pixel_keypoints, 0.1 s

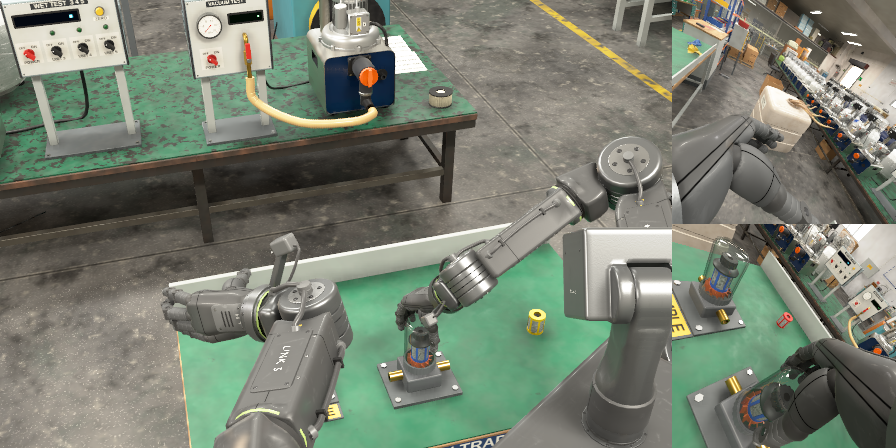R 144 194 1350, 5 83 56, -62 -41 66, 64, tips 13 0 105, 18 77 106, 3 77 106, -11 78 102, -23 77 91. L -161 77 967, -26 -23 94, 94 -27 20, 81, tips 13 10 103, 18 -89 104, 3 -89 105, -11 -90 102, -24 -88 86. Base. Camera 1058, -3 -82 -57

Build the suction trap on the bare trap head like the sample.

R584583500608670512558655489t500499500i500500500m500500500r500500500l500502499 L383638499410573499332607499 B500500500
